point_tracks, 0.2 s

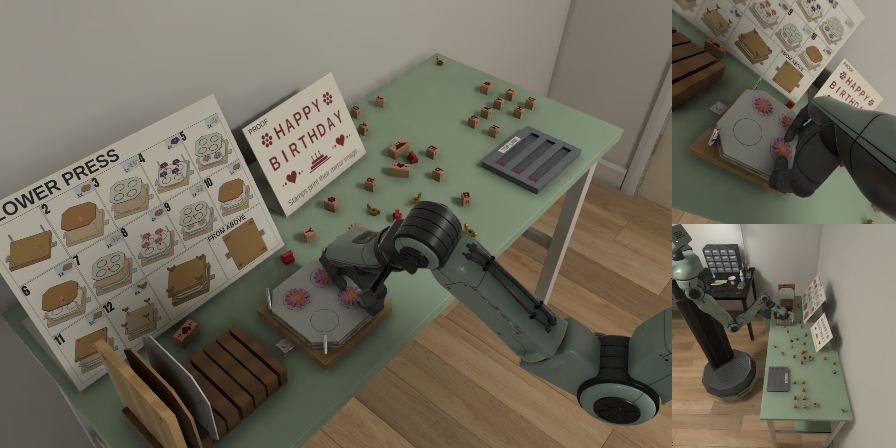R 28 118 1015, 3 69 72, -67 -53 53, 16, tips 22 31 129, 23 80 130, 8 52 82, -13 50 73. Base. Camera 823, -1 -72 -69
0: (351.3, 246.2, 0.928)
1: (359.8, 301.3, 1.005)
2: (344.7, 288.3, 1.025)
3: (0.022, 0.031, 0.129)
4: (0.023, 0.080, 0.130)
5: (0.008, 0.052, 0.082)
6: (-0.013, 0.050, 0.073)
base: (0.000, 0.000, 0.000)

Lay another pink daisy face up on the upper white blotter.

0: (351.3, 246.3, 0.929)
1: (359.3, 300.8, 1.006)
2: (345.3, 288.7, 1.024)
3: (0.022, 0.032, 0.128)
4: (0.023, 0.078, 0.130)
6: (-0.013, 0.050, 0.072)
